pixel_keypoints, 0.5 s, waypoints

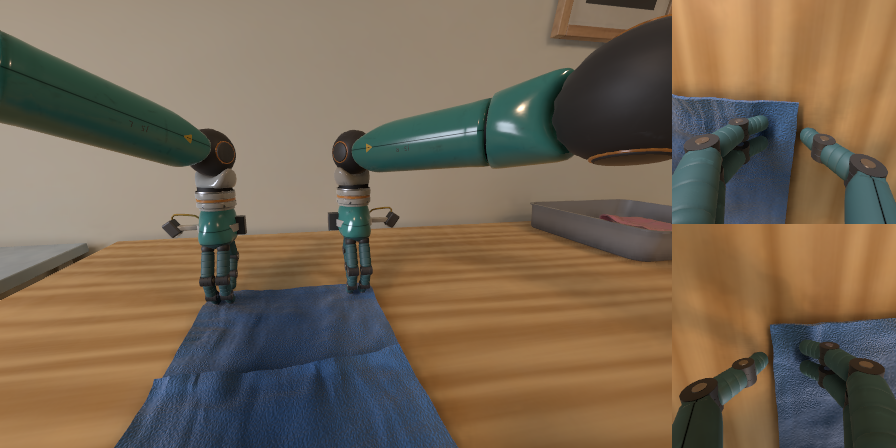R 33 106 457, 2 97 24, 15 24 -96, 31, tips 0 -25 145, 12 24 146, -12 23 146. L -196 116 427, 0 97 24, -15 -23 96, 32, tips 0 25 146, 12 -24 147, -12 -24 147. Base. Head -9 17. Camera 262, 0 -95 -30

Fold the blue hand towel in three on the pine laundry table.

R516495501t500500500i500500500m500500500 L383503497395588503386612491t500500500i500500500m500500500 B500500500 E500500
